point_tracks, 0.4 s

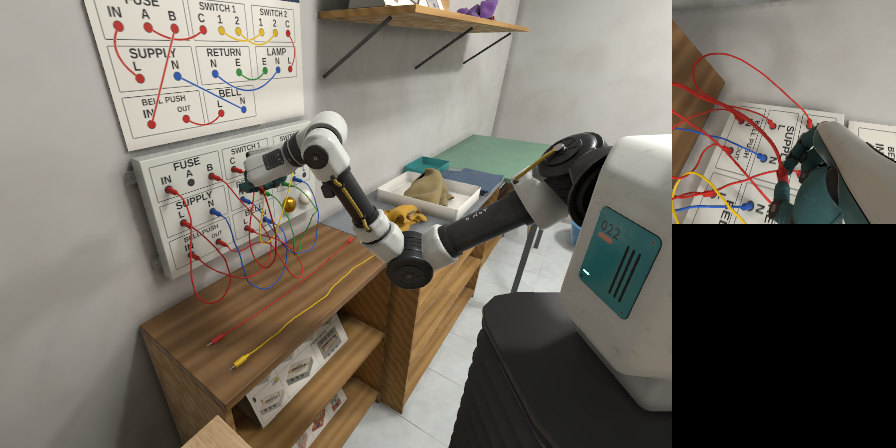R -175 -80 760, -37 27 89, -88 22 -43, 2, tips 18 34 106, 18 57 108, 7 45 63, -10 43 56, -22 42 51. Base. Camera 1404, 0 -88 -47
0: (267.7, 165.6, 0.653)
1: (262.6, 187.0, 0.765)
2: (253.2, 188.7, 0.755)
3: (0.018, 0.034, 0.106)
4: (0.018, 0.057, 0.108)
5: (0.007, 0.045, 0.063)
6: (-0.010, 0.043, 0.056)
7: (-0.022, 0.042, 0.051)
base: (0.000, 0.000, 0.000)

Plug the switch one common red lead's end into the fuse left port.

0: (227.2, 158.7, 0.657)
1: (212.3, 184.1, 0.751)
2: (204.3, 186.7, 0.738)
3: (0.019, 0.040, 0.103)
4: (0.020, 0.050, 0.104)
7: (-0.021, 0.042, 0.052)
